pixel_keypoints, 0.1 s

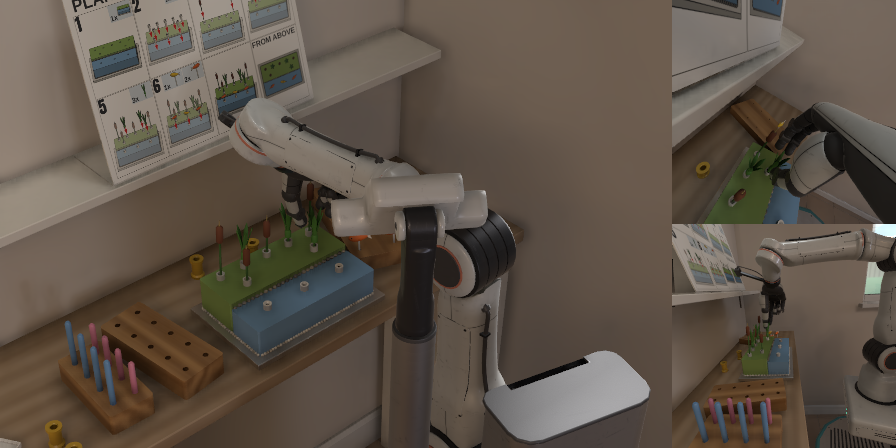R -39 -23 1971, -6 72 69, 76 -42 50, 35, tips 21 38 177, 34 94 178, 8 94 178, -14 57 94, -31 56 85. Base. Camera 1292, 0 -81 -58

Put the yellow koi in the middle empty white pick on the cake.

R487385494471475493497454495t500499500i500500500m500500500r500500500l500500500 B500500500
